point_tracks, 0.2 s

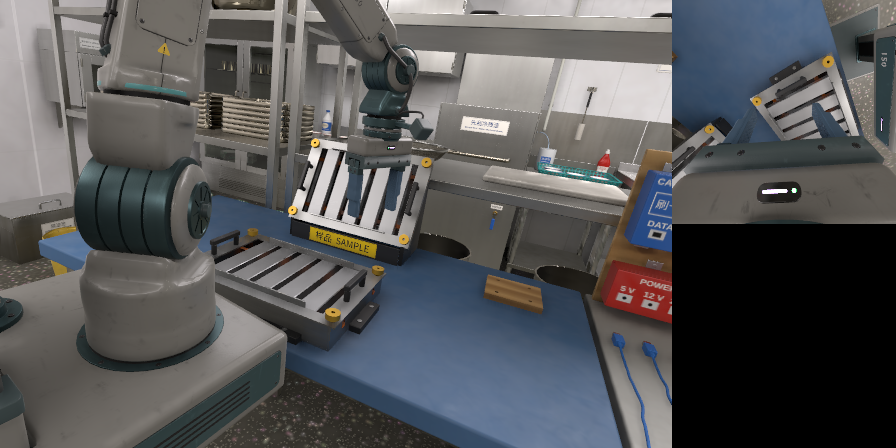R 65 -31 668, -9 94 33, -78 14 -61, 80. Base. Camera 1221, 11 -94 -32
0: (380.6, 136.1, 0.628)
1: (391.5, 202.2, 0.698)
2: (350.6, 208.7, 0.637)
base: (0.000, 0.000, 0.000)

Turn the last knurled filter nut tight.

0: (380.0, 131.2, 0.619)
1: (389.1, 198.1, 0.692)
2: (350.9, 205.4, 0.625)
